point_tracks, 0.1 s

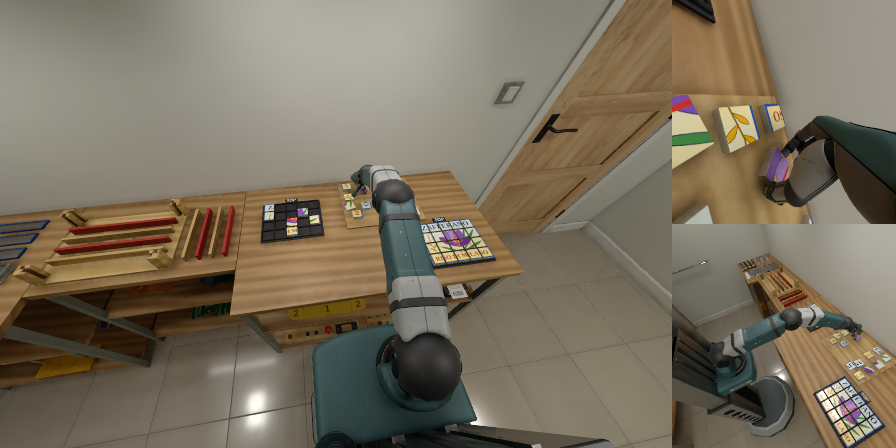R 126 -174 1130, 34 42 84, -50 -68 54, 25, tips 15 19 124, 15 74 125, 6 44 70. Base. Head -8 51. Camera 796, 0 -63 -78
0: (354.0, 173.0, 1.029)
1: (363.1, 190.4, 1.118)
2: (358.0, 185.0, 1.142)
3: (0.015, 0.019, 0.124)
4: (0.015, 0.074, 0.125)
5: (0.006, 0.044, 0.070)
base: (0.000, 0.000, 0.000)
head: (-0.141, 0.891)

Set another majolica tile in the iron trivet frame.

0: (358.4, 168.9, 1.034)
1: (361.5, 189.6, 1.121)
2: (359.6, 185.6, 1.139)
3: (0.016, 0.029, 0.123)
4: (0.016, 0.064, 0.123)
5: (0.006, 0.044, 0.068)
head: (-0.141, 0.890)
